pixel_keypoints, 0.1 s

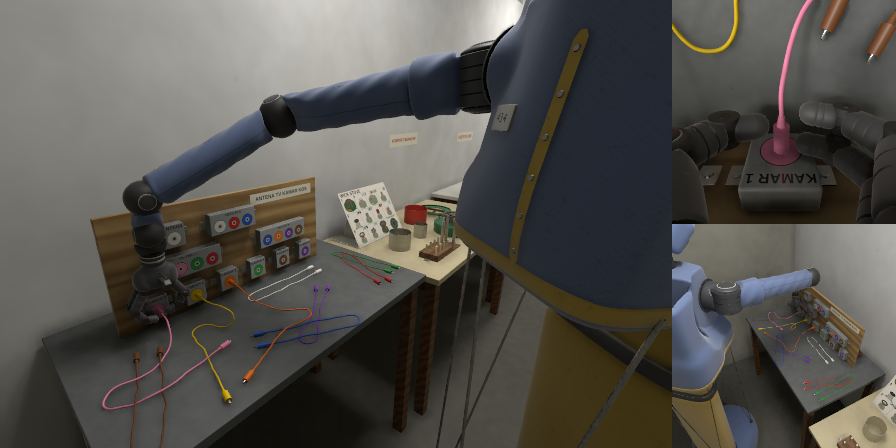R -509 267 961, -8 92 38, -71 21 -67, 24, tips 0 -25 159, 15 22 160, -15 22 160. Base. Camera 610, 0 -95 -31

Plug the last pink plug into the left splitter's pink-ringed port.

R321581498333631495320638501t500501499i500499501m500500500 B500500500
